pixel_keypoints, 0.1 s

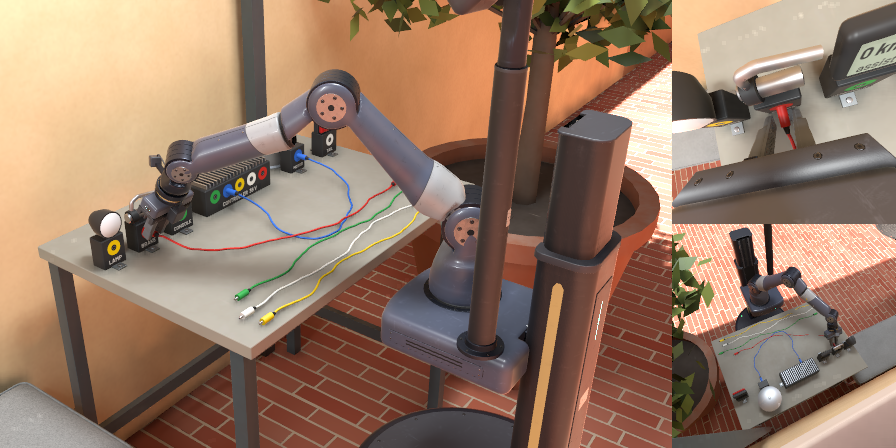R -401 14 1760, -42 63 66, 58 -38 72, 26. Base. Camera 886, 1 -89 -46

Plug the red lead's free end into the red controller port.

R336450498 B500500500
